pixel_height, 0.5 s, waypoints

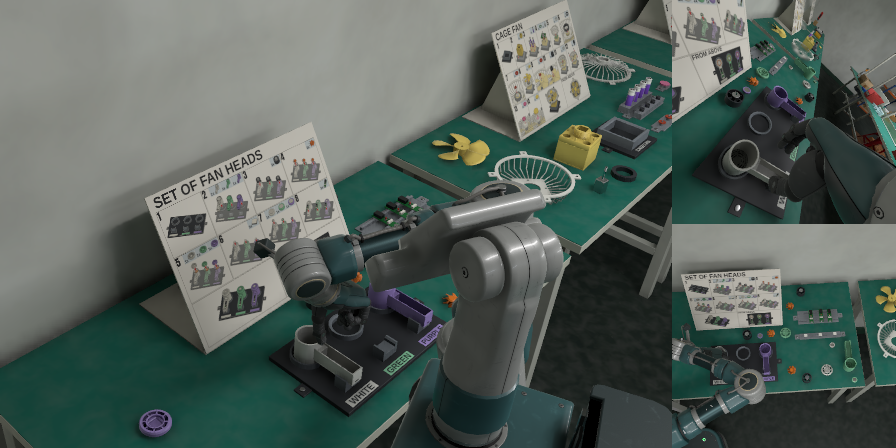R 64 928 1017, 0 100 0, 67 0 74, 42, tips 15 18 125, 24 75 126, 7 75 125, -10 40 66, -22 39 60. Base. Camera 1035, 4 57 82, 100 -7 0

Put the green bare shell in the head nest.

R332328107500500500501t500500500i500500500m500500500r500500500l500500500 B491474500
